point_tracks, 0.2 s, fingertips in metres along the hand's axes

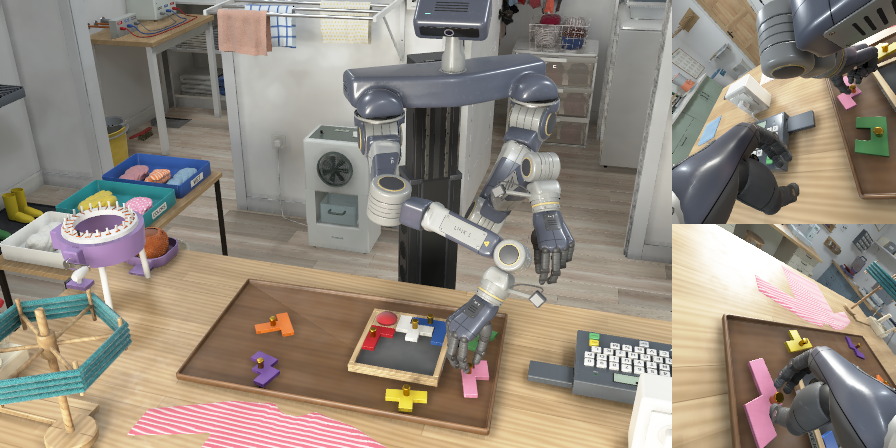R 278 286 1510, 3 89 46, -85 27 -46, 20, tips 15 29 124, 24 63 126, 6 65 125, -10 40 66, -21 39 59. L 457 109 1609, 3 89 46, -10 -45 89, 28, tips 15 -25 125, 23 -68 125, 6 -68 125, -10 -40 66, -21 -39 59. Base. Camera 999, -3 -89 -46
0: (472.1, 312.7, 1.456)
1: (476.0, 357.5, 1.520)
2: (461.5, 364.2, 1.501)
3 thumb: (0.015, 0.029, 0.124)
4 index: (0.024, 0.063, 0.126)
5 middle: (0.006, 0.065, 0.125)
6 ring: (-0.010, 0.040, 0.066)
7 little: (-0.021, 0.039, 0.059)
10: (547.1, 224.3, 1.555)
11: (537.6, 267.0, 1.631)
12: (545.3, 278.2, 1.588)
13 thumb: (0.015, -0.025, 0.125)
14 index: (0.023, -0.068, 0.125)
15 middle: (0.006, -0.068, 0.125)
16 ring: (-0.010, -0.040, 0.066)
17 little: (-0.021, -0.039, 0.059)
base: (0.000, 0.000, 0.000)

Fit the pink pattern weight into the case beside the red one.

0: (472.0, 317.1, 1.461)
1: (474.5, 362.1, 1.523)
2: (462.7, 367.6, 1.508)
3 thumb: (0.015, 0.033, 0.124)
4 index: (0.024, 0.058, 0.126)
5 middle: (0.006, 0.060, 0.125)
10: (547.2, 224.3, 1.555)
11: (537.7, 266.9, 1.631)
12: (545.4, 278.2, 1.588)
14 index: (0.023, -0.069, 0.125)
